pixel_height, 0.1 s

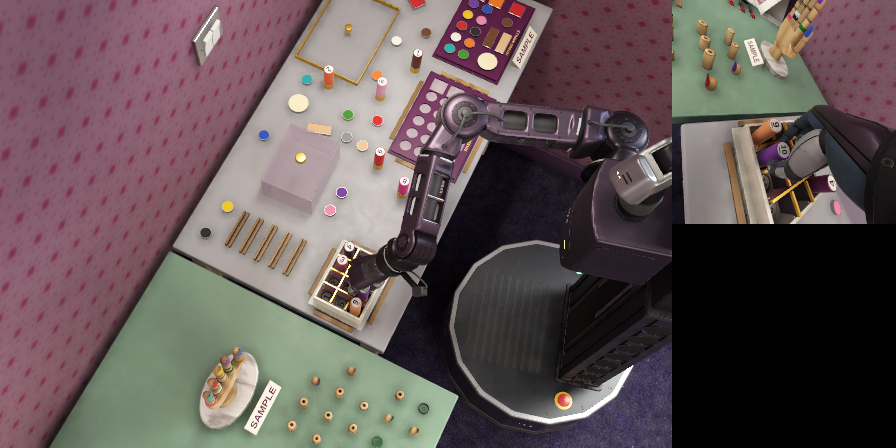R 85 1724 508, 0 100 0, -97 0 -22, 15, tips 12 20 105, 13 58 105, 5 36 57, -8 34 51, -18 34 46. Base. Camera 1801, 1 94 35, 100 -2 0

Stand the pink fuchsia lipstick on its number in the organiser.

R363288077500500500502t500499500i500502500m500500504r500500503l500499502 B500500500
